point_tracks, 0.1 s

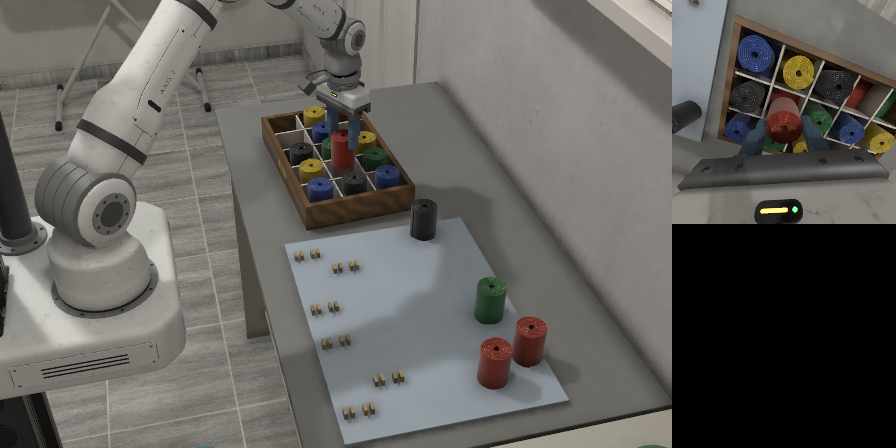R 16 -177 1720, 1 80 60, -67 -44 60, 49. Base. Camera 1804, -1 -80 -60
0: (342.3, 83.3, 1.647)
1: (354.2, 142.8, 1.699)
2: (331.4, 129.9, 1.740)
base: (0.000, 0.000, 0.000)

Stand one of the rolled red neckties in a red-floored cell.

0: (342.0, 85.0, 1.649)
1: (353.5, 144.0, 1.702)
2: (331.6, 131.6, 1.741)
